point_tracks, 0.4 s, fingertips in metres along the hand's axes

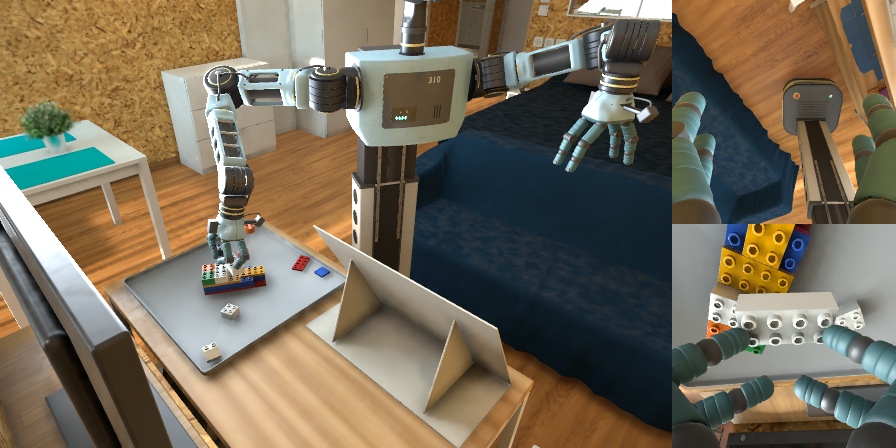R -280 99 1066, -22 90 37, 59 43 -69, 46, tips 19 -29 113, 19 33 116, -19 15 108, -19 -15 108. L 519 -132 853, 2 85 52, -97 14 -19, 112, tips 19 66 131, 19 -66 131, -19 -66 131, -19 66 131. Base. Camera 733, -2 -85 -52
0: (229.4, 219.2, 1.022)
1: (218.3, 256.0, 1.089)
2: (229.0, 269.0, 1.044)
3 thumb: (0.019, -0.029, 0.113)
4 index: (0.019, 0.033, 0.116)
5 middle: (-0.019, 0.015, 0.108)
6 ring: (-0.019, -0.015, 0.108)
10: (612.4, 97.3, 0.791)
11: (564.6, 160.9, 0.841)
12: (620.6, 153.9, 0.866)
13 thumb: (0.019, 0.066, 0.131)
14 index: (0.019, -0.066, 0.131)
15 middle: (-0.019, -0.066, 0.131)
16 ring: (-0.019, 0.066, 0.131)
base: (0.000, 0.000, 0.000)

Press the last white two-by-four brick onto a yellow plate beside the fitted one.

0: (227.1, 218.4, 1.041)
1: (220.0, 253.2, 1.115)
2: (221.6, 264.6, 1.073)
3 thumb: (0.019, -0.022, 0.110)
4 index: (0.019, 0.019, 0.110)
5 middle: (-0.019, 0.019, 0.109)
6 ring: (-0.019, -0.019, 0.109)
10: (612.0, 97.0, 0.791)
11: (564.4, 160.7, 0.841)
12: (620.4, 153.7, 0.866)
